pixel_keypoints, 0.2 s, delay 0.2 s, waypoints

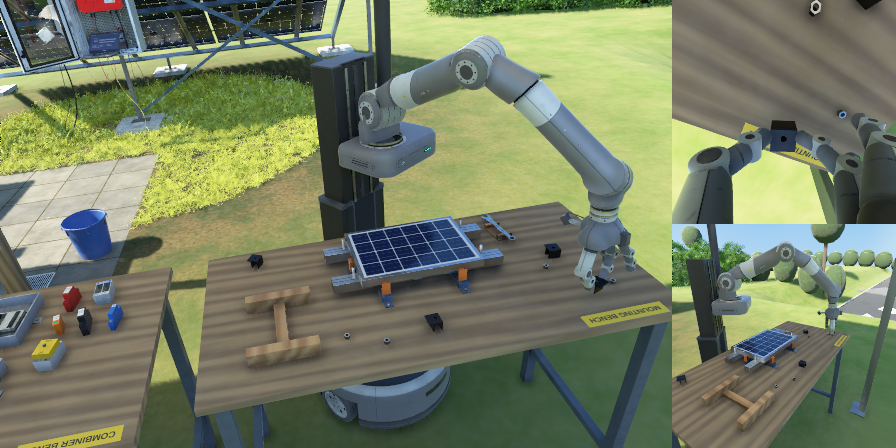R 660 134 1204, 17 87 47, 83 -38 41, 31, tips 0 -29 176, 30 96 176, 0 26 178, -30 99 175. Base. Camera 869, -9 -85 -51

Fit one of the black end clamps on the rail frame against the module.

R722488535719553533733548512t500507498i500499500m500489497r500499500 B500500500
